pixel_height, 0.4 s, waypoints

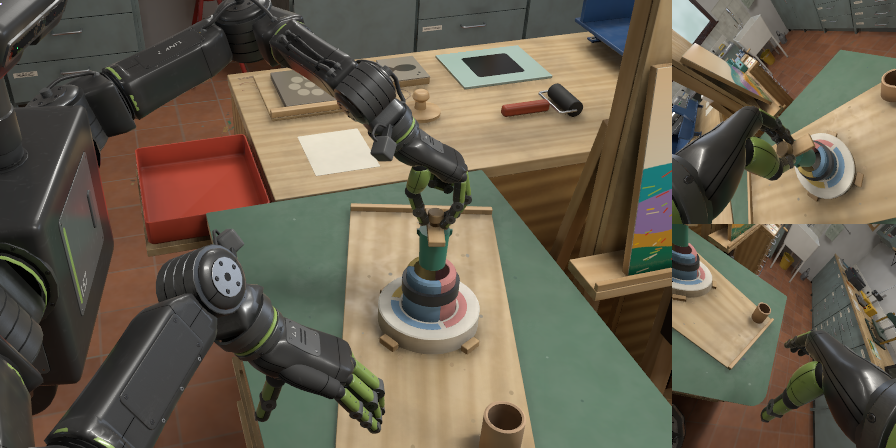R -24 672 588, 0 100 0, 100 0 7, 96, tips 15 -12 123, 21 106 124, 4 106 125, -13 107 122, -28 104 102. L 143 672 949, 1 100 1, -100 1 -1, 14, tips 15 -30 124, 24 -58 125, 6 -61 125, -10 -43 56, -22 -42 50. Base. Camera 884, 0 58 81, 100 0 0

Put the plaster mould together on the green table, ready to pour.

R316408212500500500500 L435229189500502500486t503480493i497510496m500511495r500500500l500500500 B500500500
